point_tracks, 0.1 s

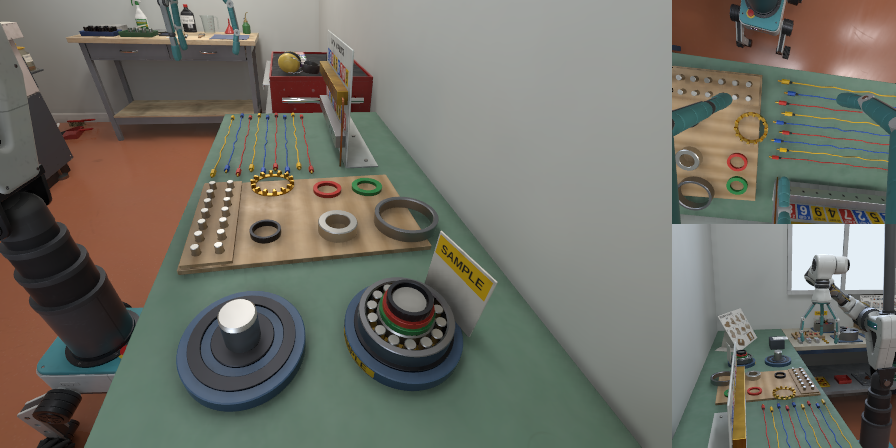R -300 -384 676, -4 80 60, 24 -58 78, 137, tips 0 -75 200, 65 38 200, -65 38 200. Base. Camera 1270, 3 -80 -60
0: (184.2, -21.7, 0.603)
1: (175.3, 53.5, 0.614)
2: (217.6, 43.6, 0.737)
3: (0.000, -0.075, 0.200)
4: (0.065, 0.038, 0.200)
5: (-0.065, 0.038, 0.200)
base: (0.000, 0.000, 0.000)

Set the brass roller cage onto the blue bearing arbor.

0: (195.9, -5.5, 0.611)
1: (182.5, 67.0, 0.632)
2: (231.1, 57.2, 0.736)
3: (0.000, -0.065, 0.201)
4: (0.053, 0.031, 0.201)
5: (-0.053, 0.031, 0.201)
